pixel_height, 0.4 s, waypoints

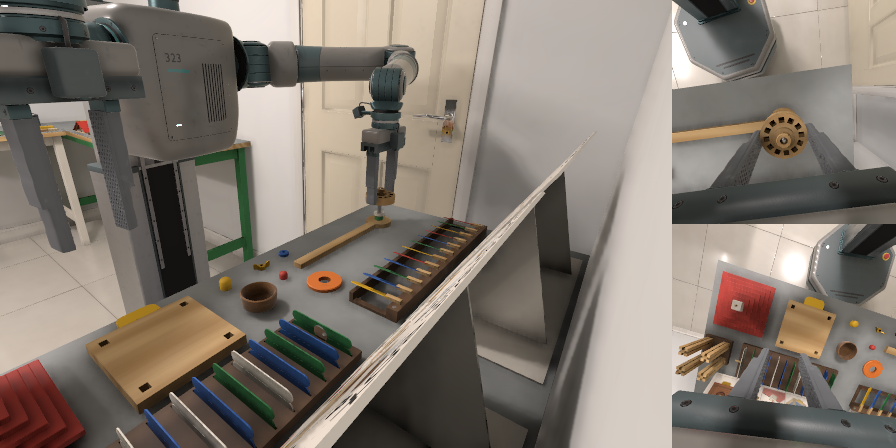R -237 143 325, 0 100 0, 49 0 87, 50. L 116 279 853, 0 100 0, 61 0 79, 73. Base. Camera 356, 1 39 92, 100 -2 0

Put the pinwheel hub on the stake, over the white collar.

R094225213 L379204051500500500490 B500500500
